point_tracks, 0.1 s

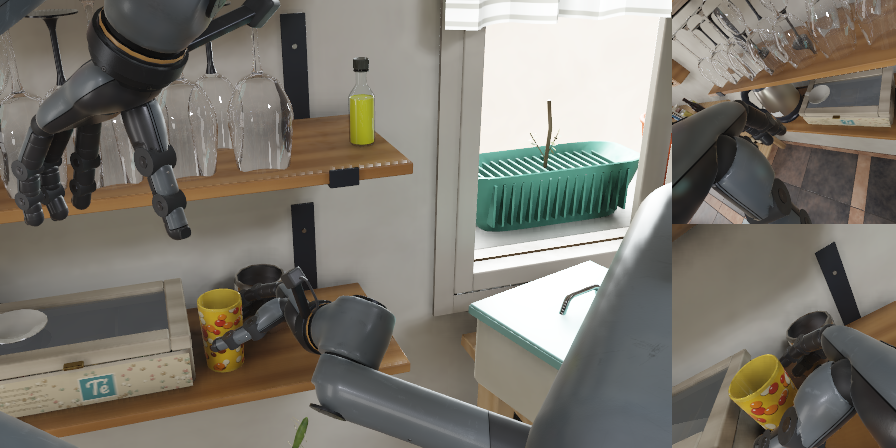R -138 133 969, -89 34 30, 15 -39 91, 76, tips 16 0 123, 28 93 125, 6 93 125, -17 93 121. L -173 -11 580, 3 92 40, 87 17 -47, 96, tips 17 13 122, 29 -106 123, 6 -107 125, -18 -107 121. Camera 564, -3 -92 -40
0: (310.9, 294.4, 0.934)
1: (221.3, 342.2, 0.925)
2: (241.5, 304.9, 1.013)
3: (0.016, 0.000, 0.123)
4: (0.028, 0.093, 0.125)
5: (0.006, 0.093, 0.125)
6: (-0.017, 0.093, 0.121)
10: (94.7, 58.6, 0.533)
11: (174.2, 222.0, 0.553)
12: (68.4, 198.2, 0.607)
13: (0.017, 0.013, 0.122)
14: (0.029, -0.106, 0.123)
15: (0.006, -0.107, 0.125)
16: (-0.018, -0.107, 0.121)

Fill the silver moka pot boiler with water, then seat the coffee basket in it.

0: (330.9, 291.1, 0.928)
1: (240.2, 340.7, 0.917)
2: (260.1, 300.6, 1.011)
3: (0.016, -0.004, 0.123)
4: (0.028, 0.097, 0.125)
5: (0.006, 0.097, 0.125)
6: (-0.017, 0.097, 0.121)
10: (95.2, 58.3, 0.532)
11: (174.7, 221.9, 0.553)
12: (68.7, 198.0, 0.607)
